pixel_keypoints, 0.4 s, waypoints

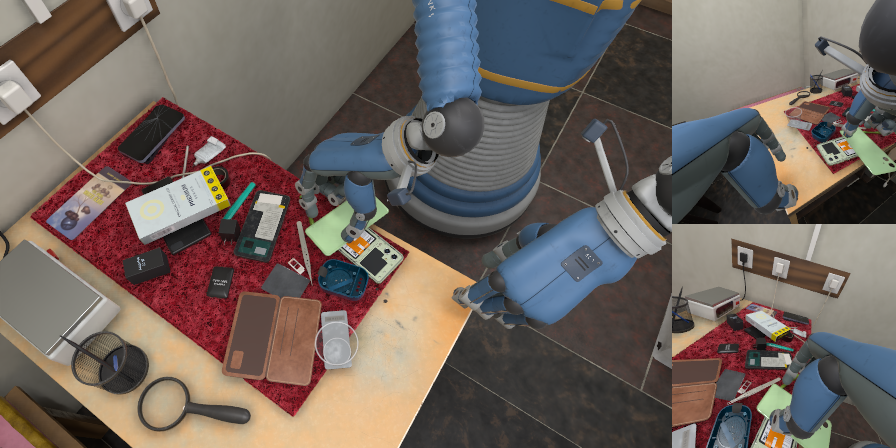R -10 -9 843, -14 66 74, -79 -52 32, 36, tips 26 32 198, 27 118 200, 11 70 119, -18 65 107. L 236 87 742, -26 22 94, 68 -65 34, 33, tips 27 -34 198, 27 -116 200, 10 -70 120, -19 -65 107. Camera 1561, -1 -48 -88

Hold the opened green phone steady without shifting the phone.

R493411496509486504483488483t500500500i500499500m500500500r500500500 L689564500650561500632594500t500500500i500500500m500500500r500500500
